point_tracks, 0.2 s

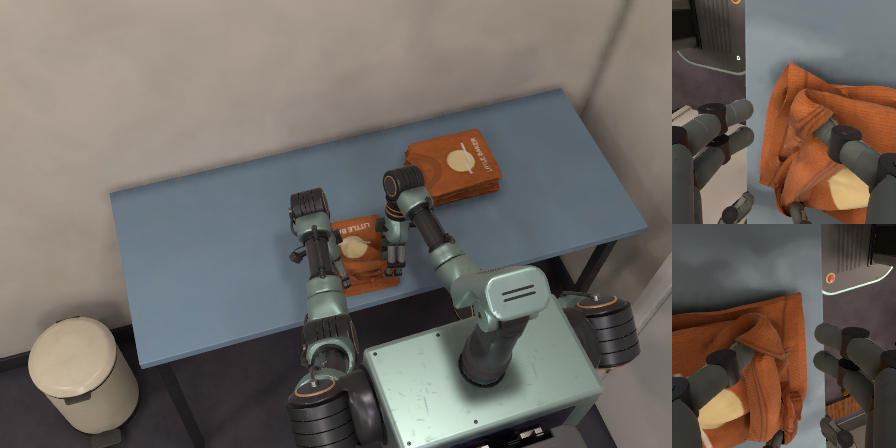R 124 93 1809, -10 78 62, 18 62 -76, 45, tips 0 -32 145, 12 31 147, -12 30 147. L 1 124 1787, 25 69 68, -35 -59 73, 45, tips 0 32 146, 12 -31 147, -12 -30 147. Base. Camera 1616, 1 -55 -84
0: (394.8, 222.5, 1.735)
1: (384.1, 253.0, 1.834)
2: (390.4, 271.0, 1.785)
3: (0.000, -0.032, 0.145)
4: (0.012, 0.031, 0.147)
5: (-0.012, 0.030, 0.147)
10: (322.4, 241.2, 1.705)
11: (330.8, 267.0, 1.810)
12: (340.5, 284.7, 1.763)
13: (0.000, 0.032, 0.146)
14: (0.012, -0.031, 0.147)
15: (-0.012, -0.030, 0.147)
base: (0.000, 0.000, 0.000)

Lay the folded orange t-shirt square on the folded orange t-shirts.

0: (394.7, 222.4, 1.736)
1: (384.0, 252.9, 1.834)
2: (390.4, 271.0, 1.785)
3: (0.000, -0.031, 0.145)
5: (-0.012, 0.031, 0.147)
10: (322.2, 241.2, 1.705)
11: (330.6, 267.0, 1.810)
12: (340.3, 284.7, 1.763)
14: (0.012, -0.030, 0.147)
15: (-0.012, -0.031, 0.146)
base: (-0.001, 0.000, 0.000)
